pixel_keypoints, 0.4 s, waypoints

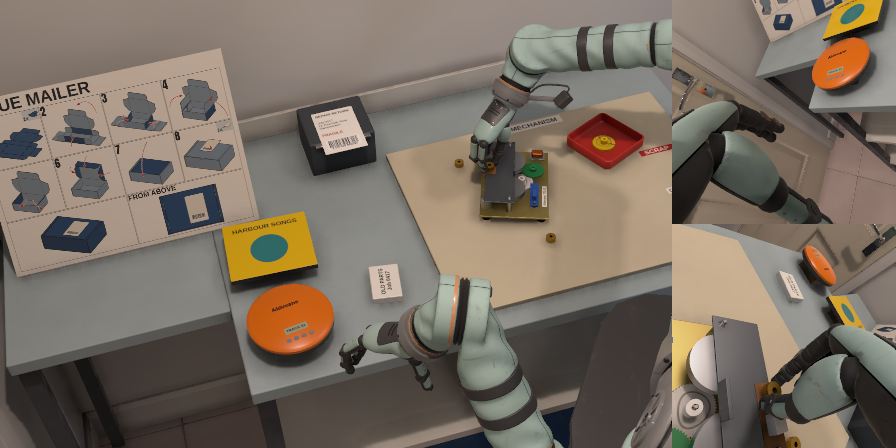R 260 -103 1687, 7 69 72, -80 47 -37, 4, tips 12 27 105, 13 51 107, 5 36 62. L 67 187 1251, 8 70 71, 91 23 -33, 81, tips 13 10 103, 18 -89 104, 3 -89 105. Base. Camera 1222, -8 -70 -71

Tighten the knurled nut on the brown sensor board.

R655327501657406499647411502t501511496i502487495m500500496 L547630500589737500515703500 B500500500
